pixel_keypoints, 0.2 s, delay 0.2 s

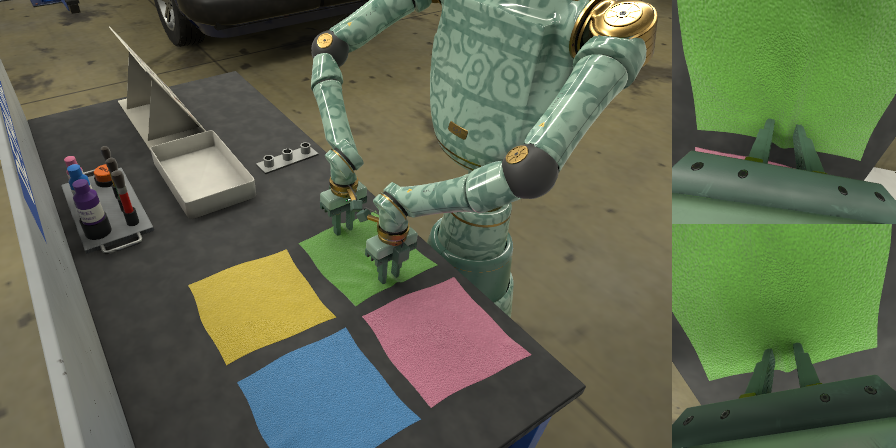R 19 9 1333, 0 76 64, -84 35 -42, 27. L 124 119 1205, 0 76 64, 84 -35 41, 27. Base. Camera 885, 0 -76 -65

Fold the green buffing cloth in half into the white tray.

R507449501512501500500508502 L555518502558570501545580503 B500500500
